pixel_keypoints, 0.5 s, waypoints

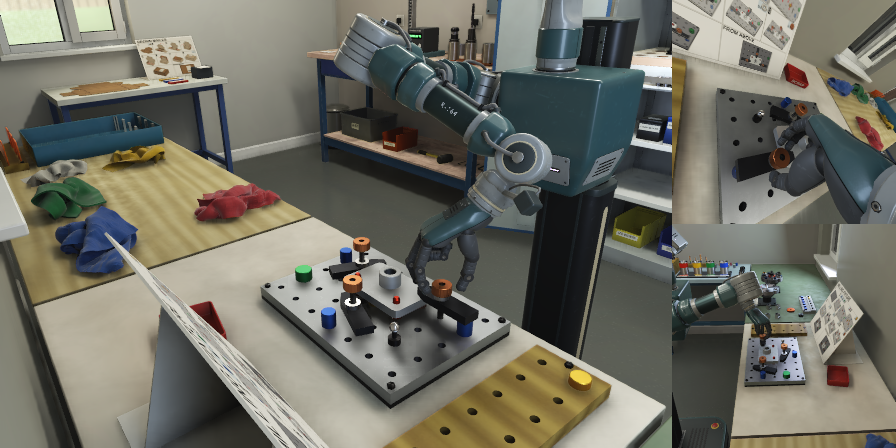R 168 93 796, 3 91 41, -100 0 7, 40, tips 15 19 124, 24 74 126, 6 74 126, -10 40 66, -22 39 59. Base. Camera 484, -4 -91 -41

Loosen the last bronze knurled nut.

R610483501621589502589589501t500506500i500494500m500494500l501500499
